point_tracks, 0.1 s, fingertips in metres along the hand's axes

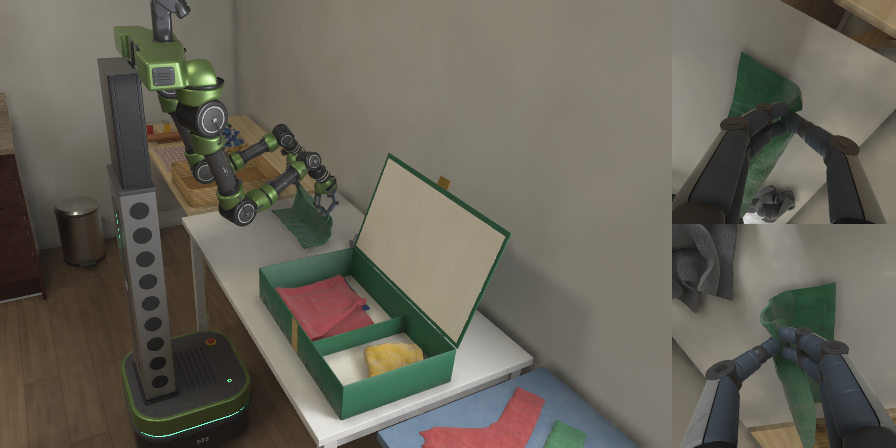R -44 -47 2322, -4 88 48, -95 11 -29, 0, tips 0 -11 143, 12 2 145, -12 3 145. L -175 -184 2542, -5 88 47, 71 -30 64, 0, tips 0 10 144, 12 -3 147, -12 -3 146. Base. Camera 1185, 5 -88 -47
0: (324.7, 183.5, 2.265)
1: (326.2, 210.9, 2.325)
2: (321.4, 211.4, 2.319)
3 thumb: (0.000, -0.011, 0.143)
4 index: (0.012, 0.002, 0.145)
5 middle: (-0.012, 0.003, 0.145)
10: (295.0, 154.5, 2.486)
11: (296.3, 179.9, 2.548)
12: (292.8, 181.1, 2.536)
13 thumb: (0.000, 0.010, 0.144)
14 index: (0.012, -0.003, 0.147)
15 middle: (-0.012, -0.003, 0.146)
base: (0.000, 0.000, 0.000)

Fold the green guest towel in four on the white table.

0: (326.3, 184.6, 2.270)
1: (327.8, 211.9, 2.331)
2: (323.0, 212.4, 2.325)
3 thumb: (0.000, 0.015, 0.129)
4 index: (0.012, -0.018, 0.133)
5 middle: (-0.012, -0.017, 0.134)
10: (296.3, 155.4, 2.491)
11: (297.7, 180.8, 2.553)
12: (294.2, 182.0, 2.541)
13 thumb: (0.000, -0.018, 0.127)
14 index: (0.012, 0.021, 0.132)
15 middle: (-0.012, 0.018, 0.134)
